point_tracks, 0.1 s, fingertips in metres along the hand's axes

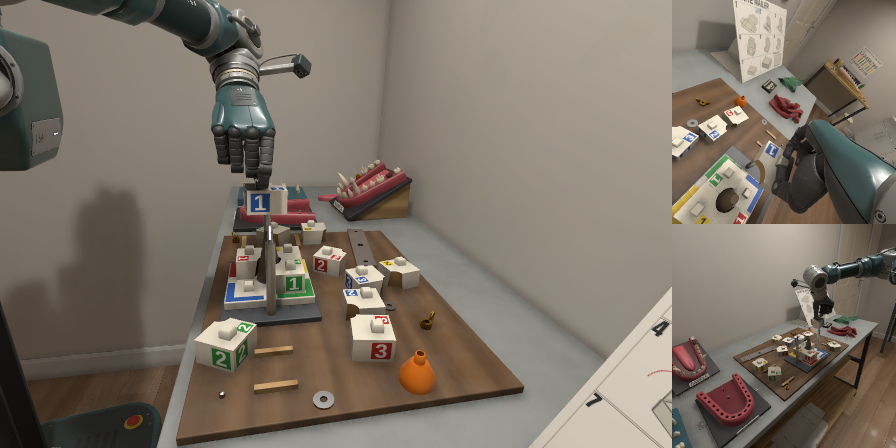R -109 -50 485, -3 94 33, 35 32 -88, 4, tips 18 33 106, 18 59 108, 7 44 63, -10 43 56, -22 42 51. Camera 1151, 5 -94 -34
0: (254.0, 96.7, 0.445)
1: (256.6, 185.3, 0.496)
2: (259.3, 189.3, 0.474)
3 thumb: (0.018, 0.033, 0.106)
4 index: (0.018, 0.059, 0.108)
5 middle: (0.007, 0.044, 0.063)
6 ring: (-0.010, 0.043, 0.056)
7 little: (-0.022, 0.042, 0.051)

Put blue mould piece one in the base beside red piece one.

0: (239.4, 130.7, 0.469)
1: (242.8, 212.2, 0.518)
2: (242.6, 216.4, 0.500)
3 thumb: (0.018, 0.039, 0.103)
4 index: (0.020, 0.051, 0.104)
6 ring: (-0.010, 0.044, 0.055)
7 little: (-0.022, 0.042, 0.050)
